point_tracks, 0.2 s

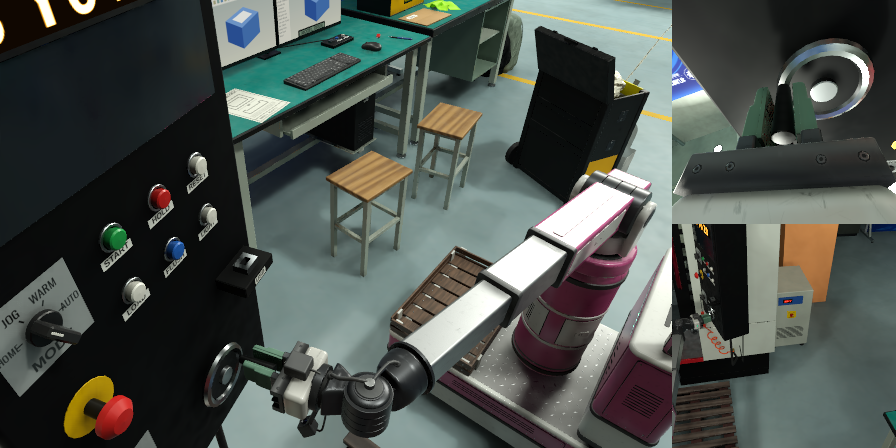R -125 220 758, -93 -24 28, -37 59 -72, 20. Camera 1693, 0 -77 -64
0: (326.1, 388.6, 0.724)
1: (261.8, 352.7, 0.772)
2: (249.3, 373.1, 0.744)

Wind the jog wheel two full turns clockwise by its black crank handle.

0: (322.1, 409.4, 0.731)
1: (258.2, 373.3, 0.778)
2: (246.6, 392.8, 0.752)
